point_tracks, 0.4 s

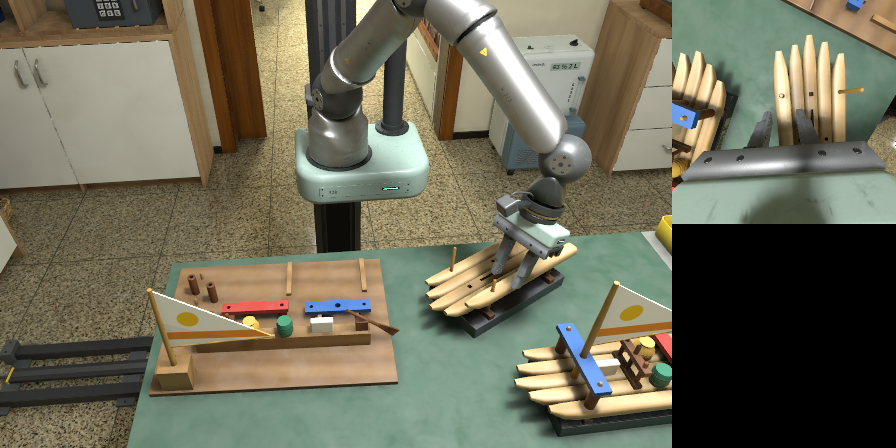R 302 89 918, -24 85 47, -55 -52 66, 34. Camera 780, -3 -77 -64
0: (535.3, 215.2, 0.861)
1: (518.7, 282.8, 0.900)
2: (495.2, 264.8, 0.936)

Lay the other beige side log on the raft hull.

0: (573.3, 194.7, 0.898)
1: (549.3, 256.2, 0.946)
2: (537.6, 248.2, 0.963)
